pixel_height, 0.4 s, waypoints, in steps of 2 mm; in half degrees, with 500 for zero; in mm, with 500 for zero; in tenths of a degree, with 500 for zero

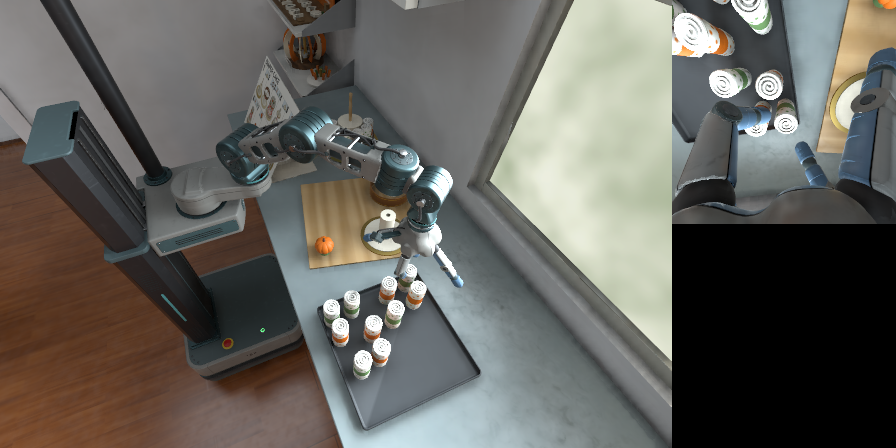R 174 723 456, 1 100 0, 55 0 83, 53, tips 0 -36 158, 124 0 139, 0 36 158, -124 0 138. Base. Camera 1683, -1 78 63, 100 2 0

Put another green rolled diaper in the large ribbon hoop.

R408262480i500500500m500500500r501500500 B514500500
